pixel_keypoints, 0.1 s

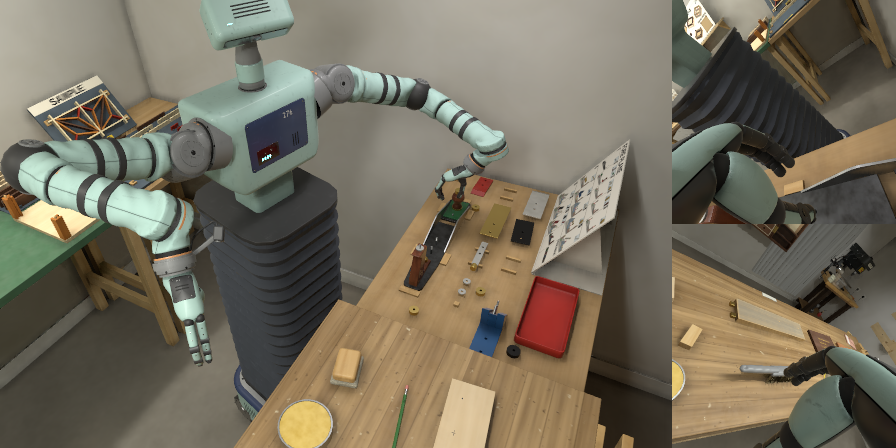R -221 183 837, 5 77 63, 28 60 -75, 81, tips 13 -10 103, 18 89 104, 3 90 105. L 348 -87 1538, 5 77 64, 100 -2 -5, 37, tips 12 -15 105, 20 -64 105, 6 -65 105. Base. Camera 1081, -5 -77 -63

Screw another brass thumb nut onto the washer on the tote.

R349588500 L612423469618472472596474470t500500500i500500500m500500500
